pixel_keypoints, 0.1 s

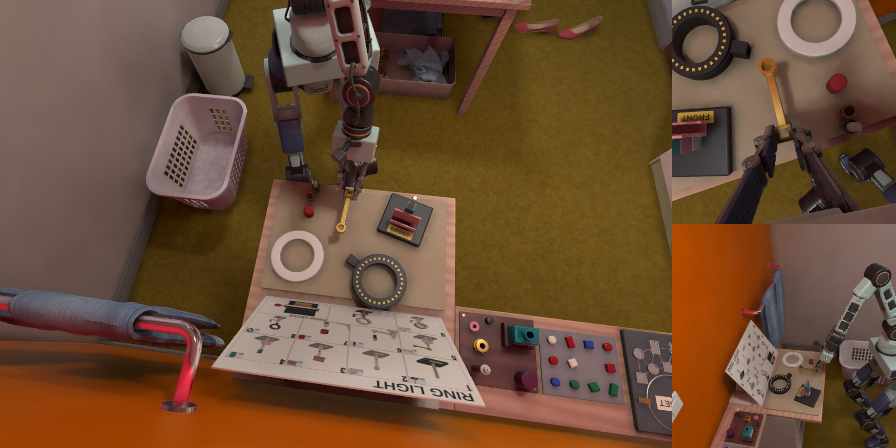R 35 -86 874, -6 64 76, -98 -20 10, 21. Base. Camera 1648, -2 -35 -94

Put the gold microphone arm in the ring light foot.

R520388473523446476511445473 B500500500
